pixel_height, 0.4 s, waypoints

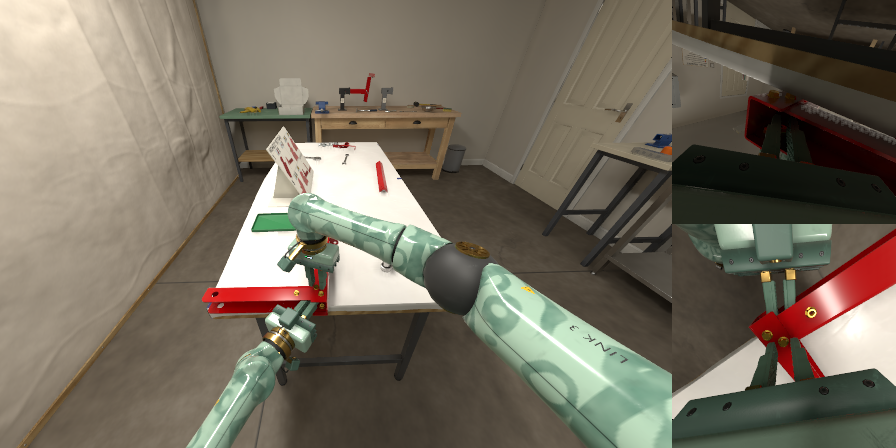R -48 453 385, 3 100 -2, -94 4 35, 20. L -56 491 368, 49 0 87, -87 4 49, 10. Base. Head 0 35. Camera 532, 0 57 82, 100 0 0

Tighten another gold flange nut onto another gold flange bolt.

R315281079499465501505 L313296042500500500490 B500500500
